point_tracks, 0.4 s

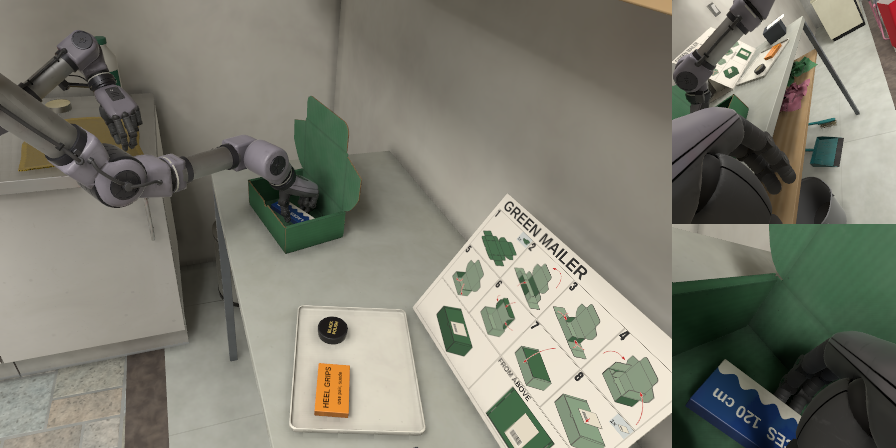R -101 -28 1221, -7 80 59, 68 -40 62, 39, tips 15 19 124, 23 74 125, 5 73 125, -12 43 55, -28 40 51. L -549 -210 1236, 2 84 54, -74 -35 58, 36, tips 15 -21 124, 23 -72 125, 5 -72 125, -11 -40 66, -27 -38 60. Base. Camera 722, 7 -81 -59
0: (296.0, 170.8, 1.151)
1: (286.4, 216.4, 1.203)
2: (303.4, 207.4, 1.240)
3: (0.015, 0.019, 0.124)
4: (0.023, 0.074, 0.125)
5: (0.005, 0.073, 0.125)
6: (-0.012, 0.043, 0.055)
7: (-0.028, 0.040, 0.051)
10: (108.8, 95.3, 1.171)
11: (116.5, 138.5, 1.252)
12: (126.9, 144.1, 1.219)
13: (0.015, -0.021, 0.124)
14: (0.023, -0.072, 0.125)
15: (0.005, -0.072, 0.125)
16: (-0.011, -0.040, 0.066)
17: (-0.027, -0.038, 0.060)
base: (0.000, 0.000, 0.000)

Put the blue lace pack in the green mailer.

0: (295.9, 170.7, 1.150)
1: (286.0, 216.5, 1.202)
2: (303.9, 207.1, 1.241)
3: (0.015, 0.018, 0.124)
4: (0.023, 0.076, 0.125)
5: (0.005, 0.076, 0.126)
6: (-0.012, 0.043, 0.056)
7: (-0.027, 0.040, 0.051)
10: (108.8, 95.3, 1.171)
11: (116.5, 138.5, 1.252)
12: (126.9, 144.0, 1.220)
13: (0.015, -0.020, 0.124)
15: (0.005, -0.072, 0.126)
16: (-0.012, -0.040, 0.065)
